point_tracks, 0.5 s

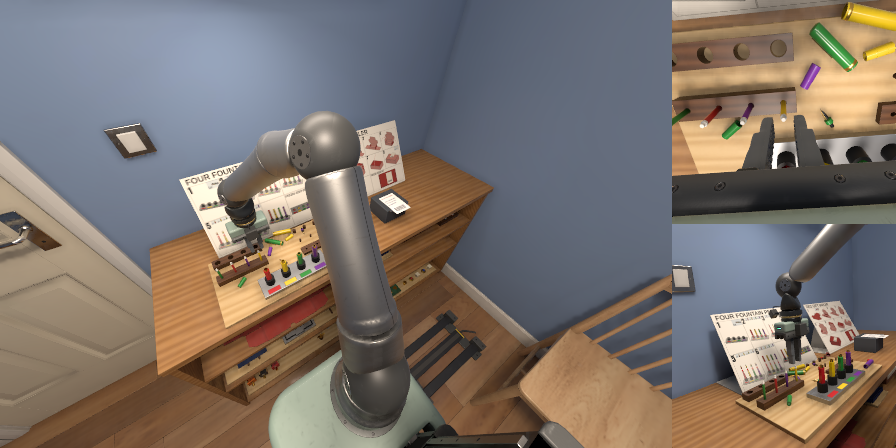R -264 74 741, 1 70 72, 84 -39 37, 19. Base. Camera 689, 0 -70 -71
0: (244.7, 219.6, 0.656)
1: (249.5, 247.9, 0.734)
2: (261.1, 242.8, 0.749)
base: (0.000, 0.000, 0.000)

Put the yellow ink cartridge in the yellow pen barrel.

0: (246.1, 222.4, 0.664)
1: (250.7, 250.1, 0.743)
2: (262.1, 245.1, 0.757)
